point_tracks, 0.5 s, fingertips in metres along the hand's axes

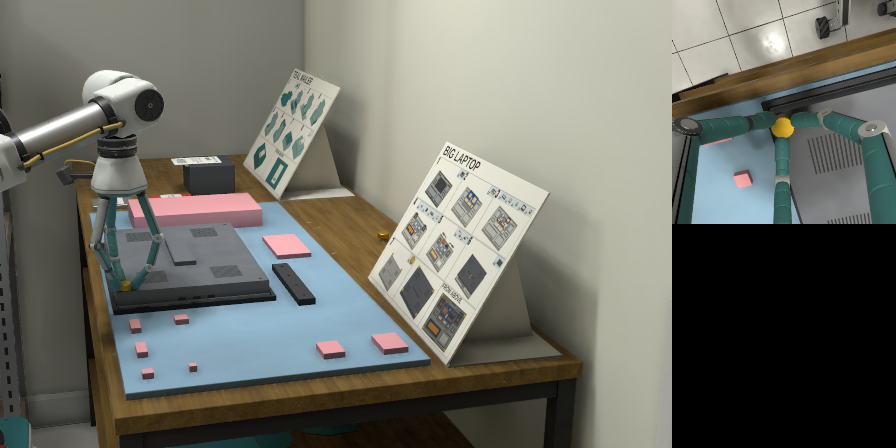R -336 90 1515, -1 96 27, 48 -23 85, 17, tips 0 -15 199, 11 7 199, -15 7 200. Base. Camera 553, 1 -96 -27
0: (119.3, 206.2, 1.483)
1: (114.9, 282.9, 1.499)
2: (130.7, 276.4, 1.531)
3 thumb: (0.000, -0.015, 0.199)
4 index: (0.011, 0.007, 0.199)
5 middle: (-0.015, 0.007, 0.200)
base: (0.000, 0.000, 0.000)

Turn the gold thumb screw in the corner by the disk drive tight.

0: (119.6, 205.8, 1.483)
1: (115.2, 282.3, 1.500)
2: (131.0, 276.2, 1.530)
3 thumb: (0.000, -0.016, 0.199)
4 index: (0.012, 0.009, 0.199)
5 middle: (-0.016, 0.007, 0.200)
